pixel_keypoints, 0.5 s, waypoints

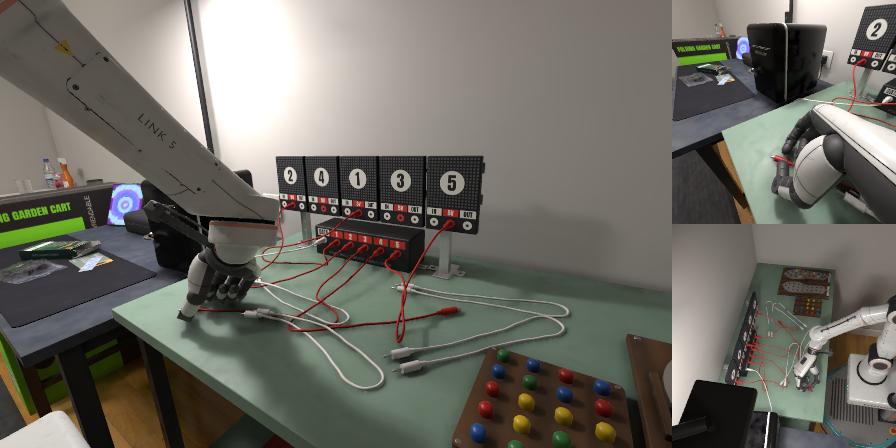R -273 161 612, -51 83 23, -3 -28 96, 3, tips 24 49 155, 26 84 157, 9 62 105, -14 57 94, -31 56 84. Base. Camera 1097, -6 -96 -28

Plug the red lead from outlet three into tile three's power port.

R383557505353639500359626509t500500500i500500500m500500500r500500500l500500500 B500500500
